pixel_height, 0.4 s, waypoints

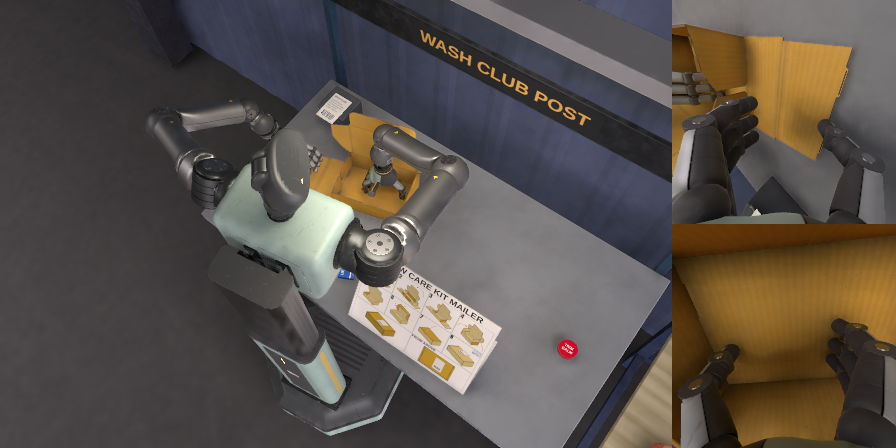R -39 1845 1025, -1 100 0, -91 -1 40, 104, tips 0 -62 145, 23 61 146, 0 59 146, -23 59 146. L -297 1816 1128, 56 80 -24, -74 60 30, 70, tips 0 50 145, 23 -38 146, 0 -38 146, -23 -38 146. Base. Camera 1864, -10 89 44, 99 11 0

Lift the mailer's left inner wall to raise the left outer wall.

R384191005499500500485t500509502i500499500m500501500r500501500 L313162064506501516486t500483500i500500500m500500500r500499500
